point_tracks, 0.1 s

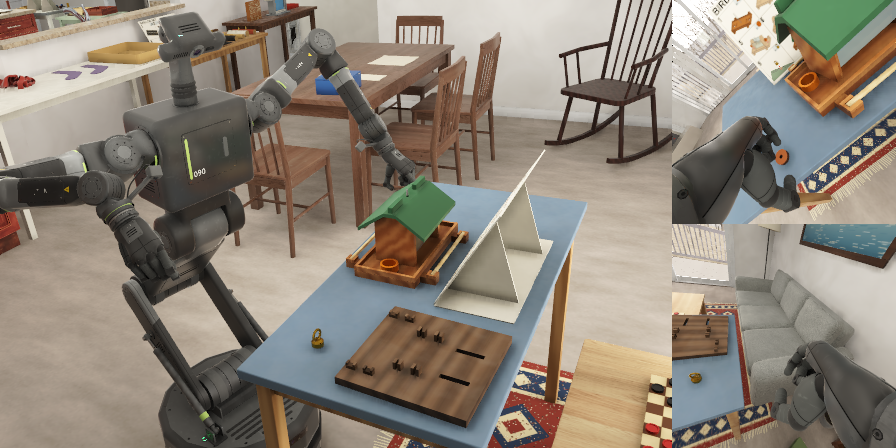R -313 101 1228, 47 75 48, 39 31 -87, 11, tips 18 29 107, 18 65 108, 7 44 74, -10 40 66, -21 39 60. L 205 -99 1984, 7 89 44, -81 -20 55, 30, tips 16 -15 108, 16 -77 108, 6 -43 74, -10 -40 66, -21 -39 60. Base. Camera 860, -8 -89 -44
0: (137.4, 229.1, 1.171)
1: (173.8, 271.6, 1.242)
2: (176.6, 277.6, 1.215)
3: (0.018, 0.029, 0.107)
4: (0.018, 0.065, 0.108)
5: (0.007, 0.044, 0.074)
6: (-0.010, 0.040, 0.066)
7: (-0.021, 0.039, 0.060)
10: (398.7, 155.9, 1.931)
11: (392.9, 190.2, 1.998)
12: (406.8, 193.1, 1.970)
13: (0.016, -0.015, 0.108)
14: (0.016, -0.077, 0.108)
15: (0.006, -0.043, 0.074)
16: (-0.010, -0.040, 0.066)
17: (-0.021, -0.039, 0.060)
base: (0.000, 0.000, 0.000)

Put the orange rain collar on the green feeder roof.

0: (137.2, 229.1, 1.171)
1: (173.7, 271.5, 1.242)
2: (176.5, 277.6, 1.215)
3: (0.018, 0.028, 0.106)
4: (0.017, 0.066, 0.108)
7: (-0.021, 0.039, 0.059)
10: (403.7, 156.5, 1.935)
11: (398.2, 190.8, 2.001)
12: (411.4, 193.5, 1.975)
13: (0.016, -0.019, 0.106)
14: (0.016, -0.075, 0.107)
15: (0.006, -0.044, 0.073)
16: (-0.010, -0.040, 0.065)
17: (-0.021, -0.039, 0.059)
